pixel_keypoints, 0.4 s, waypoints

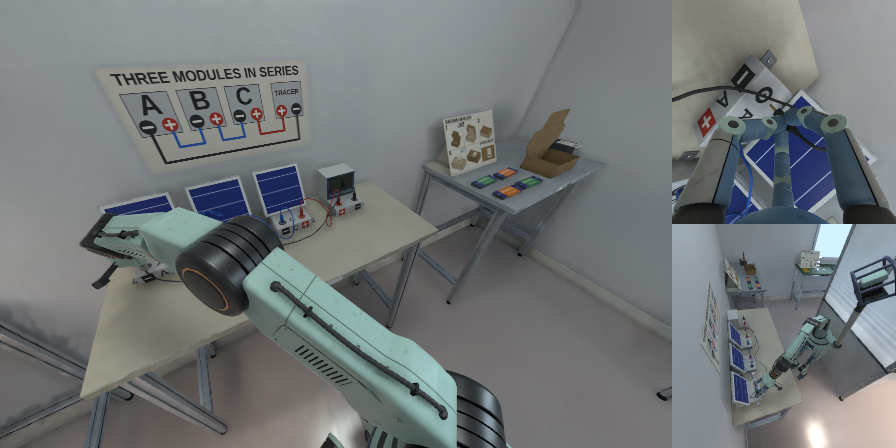R -580 93 652, -53 27 80, -54 -83 -8, 1, tips 0 -5 139, 11 2 143, -10 2 143. Base. Camera 1443, 0 -77 -63

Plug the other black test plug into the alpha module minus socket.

R294535504306554504298539502t500513491i471488477m528487477
